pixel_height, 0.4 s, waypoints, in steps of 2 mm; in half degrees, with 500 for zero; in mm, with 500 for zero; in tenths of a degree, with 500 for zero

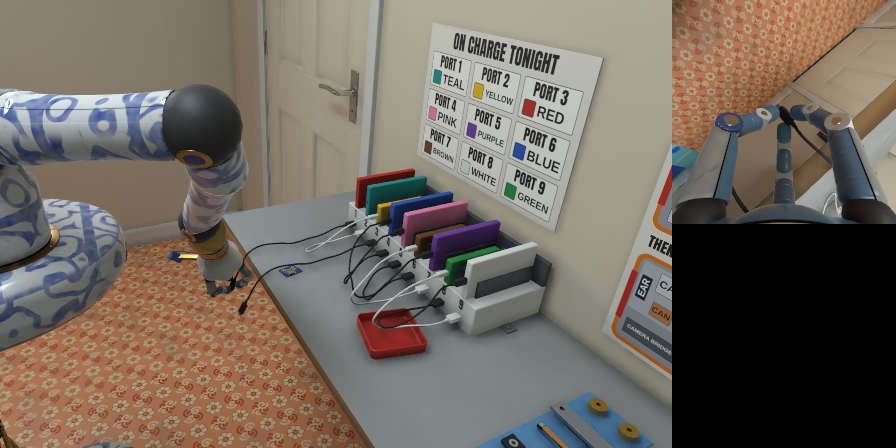R -206 643 903, 8 87 48, 53 -45 72, 15, tips 0 -15 147, 14 9 147, -13 8 147. Base. Camera 1367, 2 47 88, 100 -4 0

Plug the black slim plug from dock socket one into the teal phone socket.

R230282362500500500494t500508500i500499500m501499499
